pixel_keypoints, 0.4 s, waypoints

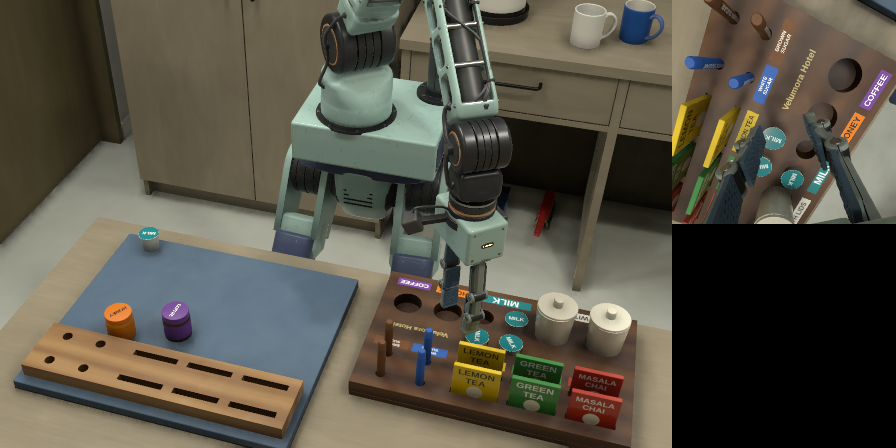R 182 122 1272, 0 79 61, -38 -56 73, 51. Base. Camera 965, 0 -79 -61

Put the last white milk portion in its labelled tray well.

R534473528543589527524547526
